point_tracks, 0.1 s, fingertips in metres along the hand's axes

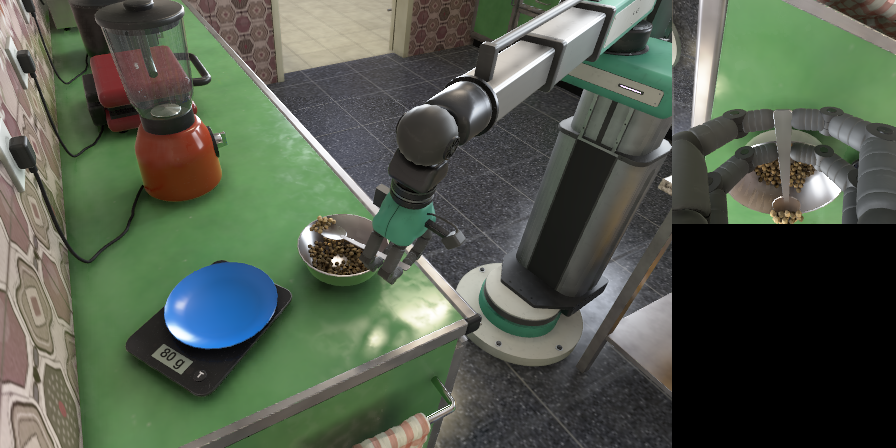R 89 66 727, -9 71 70, -65 49 -57, 9, tips 18 -13 129, 18 12 129, -18 12 136, -18 -12 136. Camera 598, 0 -76 -65
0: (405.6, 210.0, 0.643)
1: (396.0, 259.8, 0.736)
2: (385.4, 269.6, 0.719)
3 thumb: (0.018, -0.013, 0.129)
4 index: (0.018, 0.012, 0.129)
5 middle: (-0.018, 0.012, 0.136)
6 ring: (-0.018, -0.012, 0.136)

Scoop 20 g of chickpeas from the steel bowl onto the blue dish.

0: (419.6, 215.9, 0.629)
1: (401.4, 263.9, 0.723)
2: (394.1, 270.9, 0.712)
3 thumb: (0.018, -0.008, 0.127)
4 index: (0.018, 0.005, 0.125)
5 middle: (-0.018, 0.002, 0.131)
6 ring: (-0.018, -0.002, 0.131)
